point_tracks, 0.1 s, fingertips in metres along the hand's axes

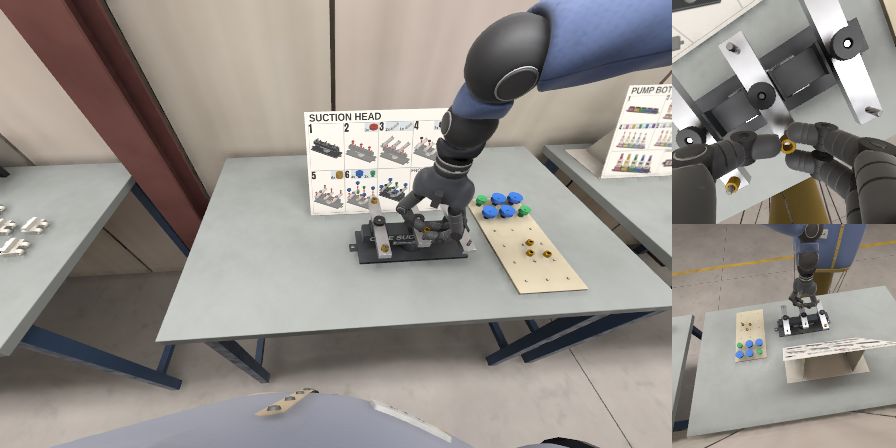R 209 17 579, 1 65 76, 86 38 -34, 4, tips 0 -14 158, 15 12 160, -15 12 160. Base. Camera 577, 0 -66 -76
0: (439.4, 192.0, 0.489)
1: (418.8, 228.3, 0.583)
2: (428.7, 232.2, 0.575)
3 thumb: (0.000, -0.014, 0.158)
4 index: (0.015, 0.012, 0.160)
5 middle: (-0.015, 0.012, 0.160)
base: (0.000, 0.000, 0.000)

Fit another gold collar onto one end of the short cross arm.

0: (438.7, 193.9, 0.492)
1: (419.1, 229.9, 0.586)
2: (427.4, 233.3, 0.579)
3 thumb: (0.000, -0.012, 0.157)
4 index: (0.015, 0.010, 0.159)
5 middle: (-0.015, 0.010, 0.159)
